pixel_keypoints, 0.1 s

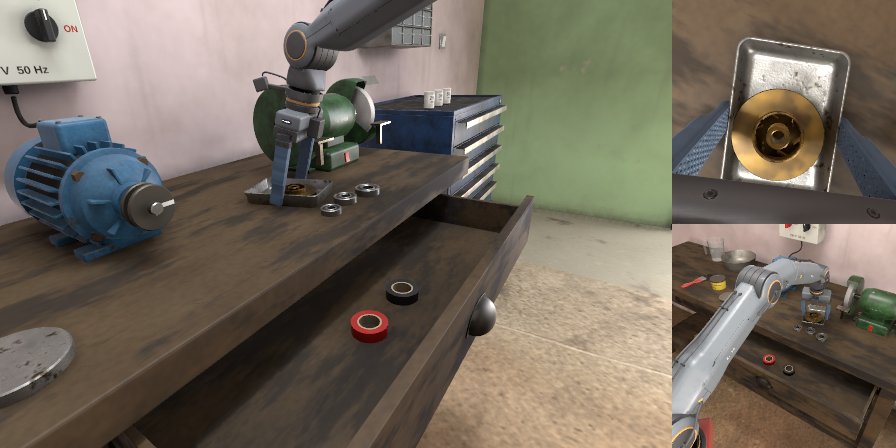R -98 -72 778, -20 87 44, 29 -38 88, 109. Camera 409, -5 -92 -39

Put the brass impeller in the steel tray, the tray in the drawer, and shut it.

R460355495440452504462430487
